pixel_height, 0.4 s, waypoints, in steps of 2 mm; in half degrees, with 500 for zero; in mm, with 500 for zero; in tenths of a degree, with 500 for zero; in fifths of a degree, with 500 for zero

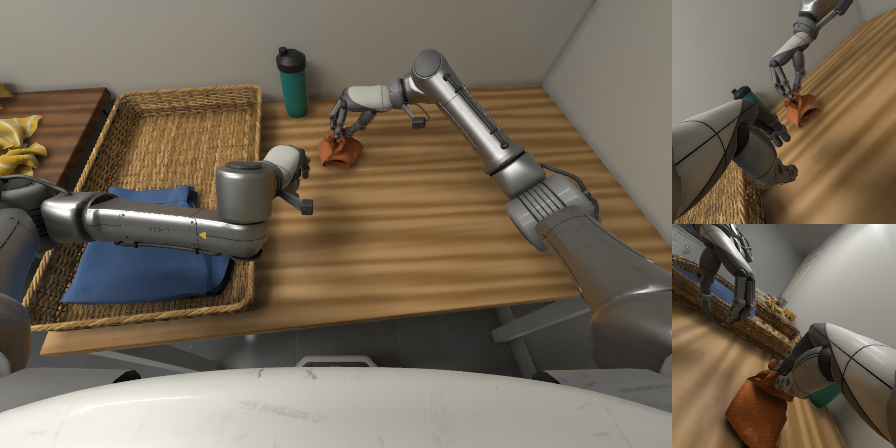R 10 491 567, -46 89 3, -89 -46 5, 0, tips 17 40 135, 24 55 136, 6 55 136, -11 51 132. L -82 498 411, 5 97 25, -20 26 -95, 38, tips 14 -23 134, 25 -77 135, 7 -78 135, -11 -78 132. Base. Head 0 58. Camera 1361, 0 85 53, 100 0 0

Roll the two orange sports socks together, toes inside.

R347135428501504510500t502521492i497487495m500493496r500500500 L298183431500500500501t500500500i500500500m500501500r500500500 B500500500
